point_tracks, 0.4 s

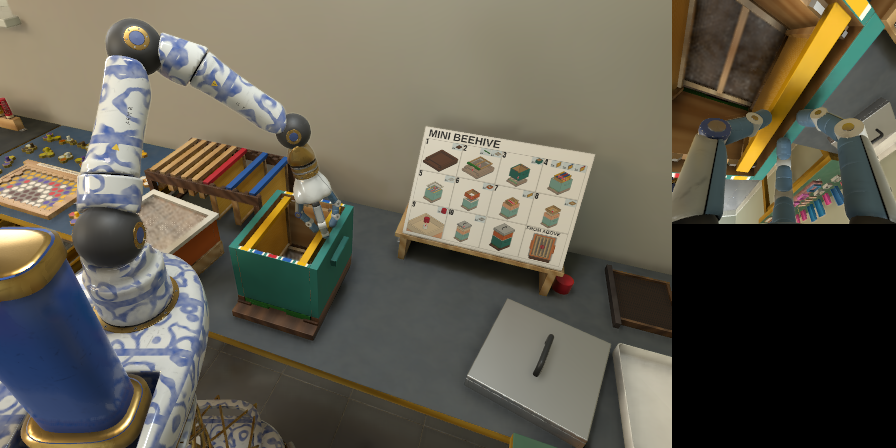R -29 8 1042, 24 81 53, 91 0 -42, 33, tips 0 -24 146, 21 12 146, -21 12 147. Base. Camera 884, 0 -78 -62
0: (309.3, 183.7, 0.979)
1: (313.3, 226.3, 1.053)
2: (332.7, 226.5, 1.031)
3: (0.000, -0.024, 0.146)
4: (0.021, 0.012, 0.146)
5: (-0.021, 0.012, 0.147)
base: (0.000, 0.000, 0.000)

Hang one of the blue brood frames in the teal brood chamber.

0: (309.0, 182.6, 0.977)
1: (313.1, 225.3, 1.051)
2: (332.4, 225.4, 1.029)
5: (-0.021, 0.012, 0.146)
